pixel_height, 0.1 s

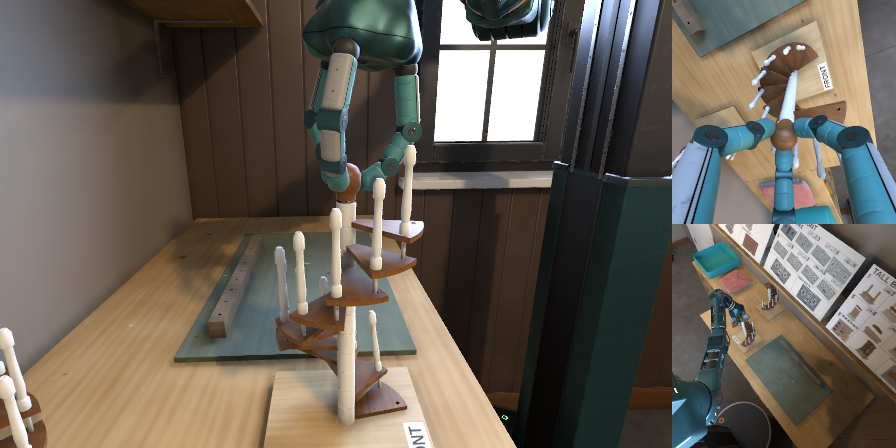R 9 54 344, -13 99 -6, 63 4 -77, 21, tips 0 -19 151, 16 9 151, -17 10 152. Base. Camera 337, 0 28 96, 100 1 0

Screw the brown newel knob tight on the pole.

R346171283500491500501t500499500i501500500m499501500
